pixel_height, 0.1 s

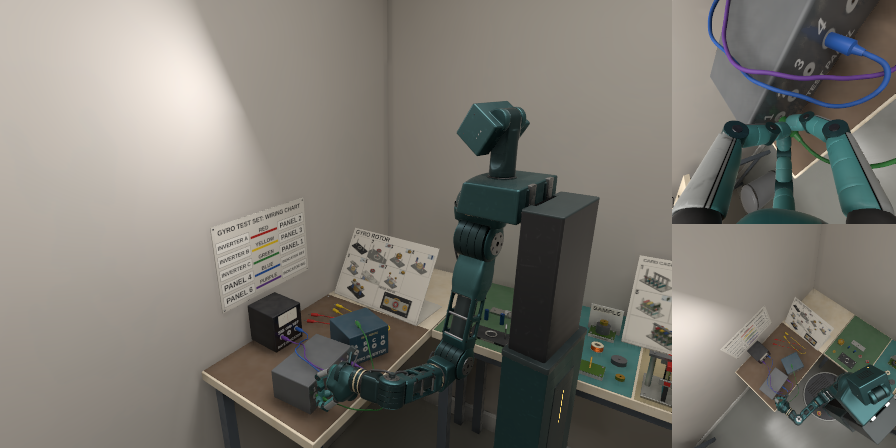R -76 802 939, -58 69 43, 57 72 -39, 0, tips 0 0 143, 10 6 149, -10 6 149. Base. Camera 867, -1 31 95, 100 4 0

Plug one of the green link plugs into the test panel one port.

R318393065508500495523t500504498i464484466m536484465 B500500500
